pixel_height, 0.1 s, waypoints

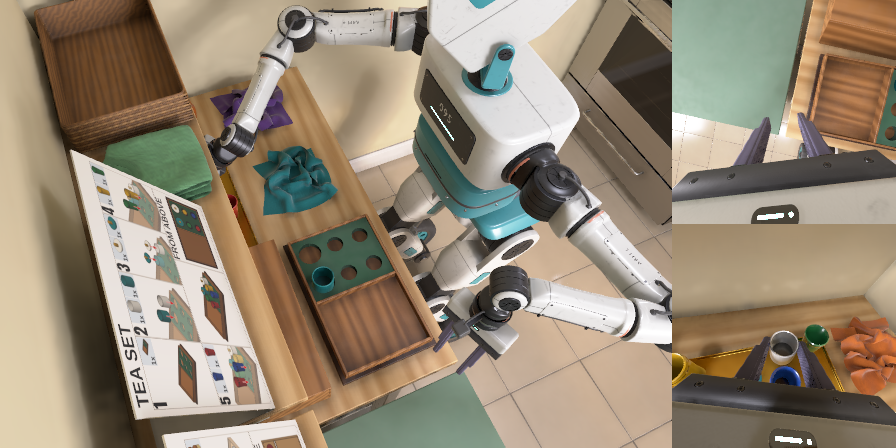R -385 1155 757, -72 70 -4, -5 0 100, 52. L 260 1071 301, -19 97 -18, -69 0 72, 50. Base. Camera 1230, 2 87 49, 100 -3 0

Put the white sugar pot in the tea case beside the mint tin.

R172185085501500501493 L450356159500501500500 B500500500
